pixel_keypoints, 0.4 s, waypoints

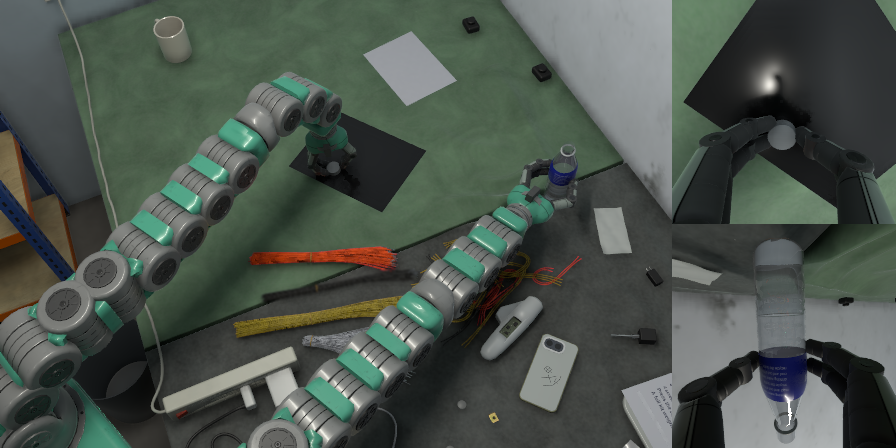R 464 -100 1585, 66 -56 50, -75 -52 41, 45, tips 0 -33 145, 12 29 146, -12 30 146. L -5 -136 1770, 15 46 87, 98 -16 -8, 20, tips 0 19 144, 12 -16 146, -12 -20 146. Camera 2180, -9 -53 -85

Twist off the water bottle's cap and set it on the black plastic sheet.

R689474501734440500705415501t500497500i500503500m500502500 L489369501506410501488415501t500503501i500497500m500498501
